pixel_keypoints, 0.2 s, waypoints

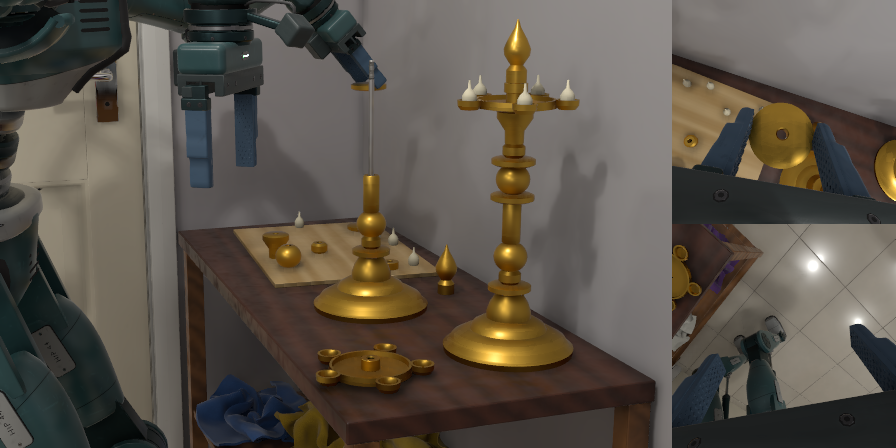R -110 -59 1082, 1 97 22, -27 22 -94, 110. L 51 -229 1710, 59 69 42, 41 19 -89, 52. Base. Camera 1199, 0 -98 -22

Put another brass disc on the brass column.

R385227500 L481135462535223451529220450 B500500500
